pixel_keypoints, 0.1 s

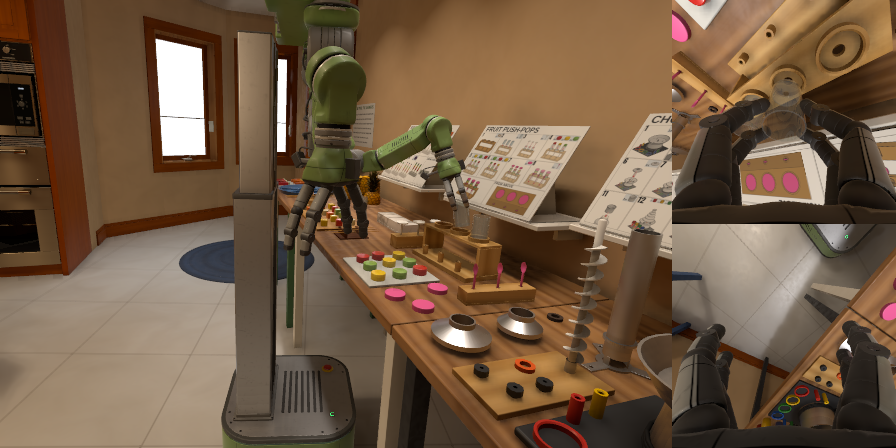R -12 21 646, -5 97 24, 65 -16 74, 126, tips 18 -74 147, 18 74 147, -18 74 147, -18 -74 147. L 396 -61 1210, 31 95 3, 31 -14 94, 31, tips 19 24 146, 18 -23 146, -18 -23 146, -18 24 146. Base. Camera 415, 5 -97 -24

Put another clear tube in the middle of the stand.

R495411500i500500500m500500500 L611417500622470494622472506t500490497i500514495m500514496r500485495 B500500500
